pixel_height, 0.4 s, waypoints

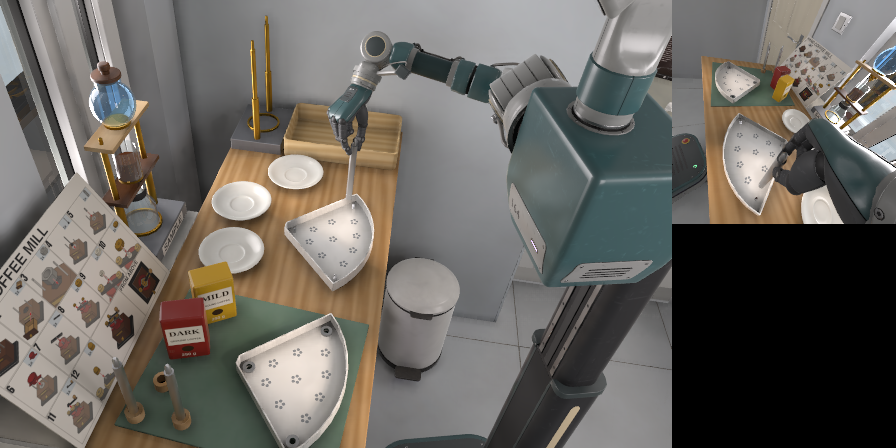R 78 778 1080, 15 97 -21, -79 -1 -61, 3, tips 15 33 124, 16 58 125, 6 45 63, -10 43 56, -22 42 51. Base. Camera 993, 4 69 73, 100 -5 0

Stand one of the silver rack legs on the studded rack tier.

R352149206500500500497t504516495i502484494m500499500r500499500l501499500 B500500500
